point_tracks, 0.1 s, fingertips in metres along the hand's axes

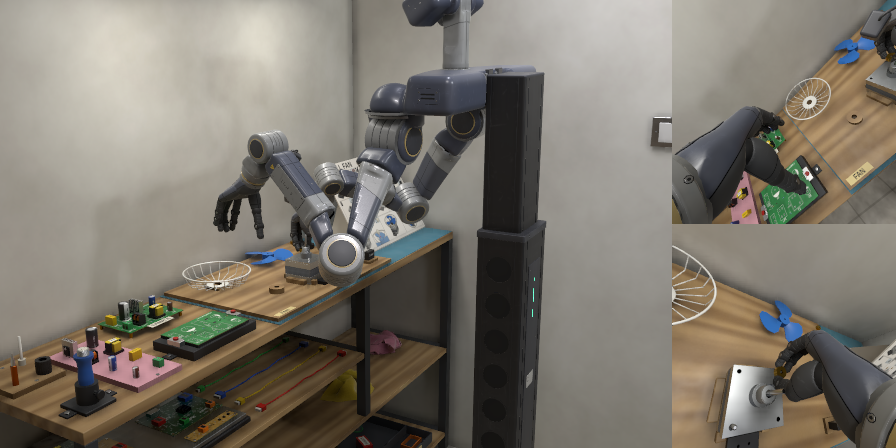R -90 65 2068, 1 97 25, -54 -20 82, 11, tips 15 34 124, 24 60 125, 6 60 124, -10 42 56, -22 41 51. L -213 13 1746, 2 97 24, 71 16 -68, 96, tips 15 9 124, 21 -102 125, 4 -102 125, -12 -103 122, -27 -100 105. Base. Camera 1476, -2 -97 -24
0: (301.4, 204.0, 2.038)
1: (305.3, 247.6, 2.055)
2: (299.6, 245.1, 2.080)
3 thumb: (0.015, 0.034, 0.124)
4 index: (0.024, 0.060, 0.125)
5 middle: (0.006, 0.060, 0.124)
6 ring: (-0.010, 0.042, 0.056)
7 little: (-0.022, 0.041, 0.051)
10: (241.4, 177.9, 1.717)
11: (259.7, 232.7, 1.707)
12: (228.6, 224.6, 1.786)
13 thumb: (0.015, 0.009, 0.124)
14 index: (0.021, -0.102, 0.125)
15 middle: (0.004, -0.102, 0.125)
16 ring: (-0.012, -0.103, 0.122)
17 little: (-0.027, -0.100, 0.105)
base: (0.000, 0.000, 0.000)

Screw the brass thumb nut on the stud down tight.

0: (301.3, 203.8, 2.038)
1: (306.3, 247.2, 2.057)
2: (298.5, 245.1, 2.079)
3 thumb: (0.015, 0.033, 0.124)
4 index: (0.024, 0.061, 0.125)
5 middle: (0.006, 0.061, 0.124)
7 little: (-0.021, 0.041, 0.051)
10: (241.4, 178.0, 1.717)
11: (259.7, 232.7, 1.707)
12: (228.5, 224.7, 1.785)
13 thumb: (0.015, 0.008, 0.124)
14 index: (0.021, -0.103, 0.125)
17 little: (-0.028, -0.102, 0.104)
